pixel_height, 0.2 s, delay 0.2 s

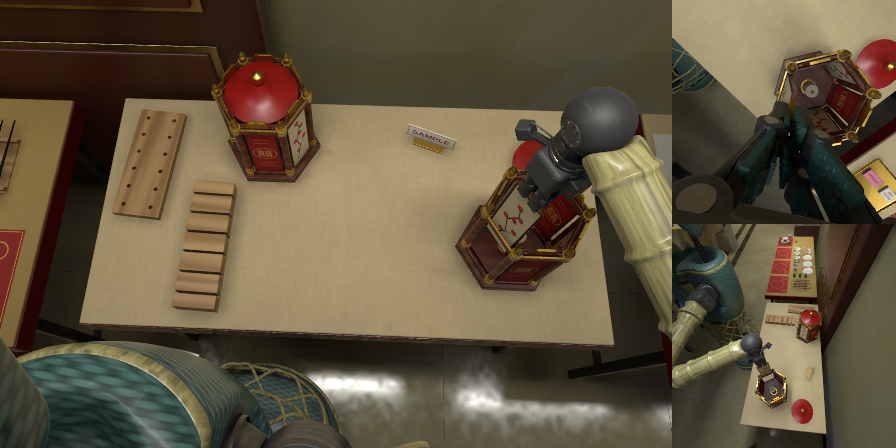R 319 816 348, 0 100 1, 88 0 47, 4. Base. Camera 1252, -1 94 34, 100 1 0

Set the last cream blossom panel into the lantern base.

R515215334500500500496
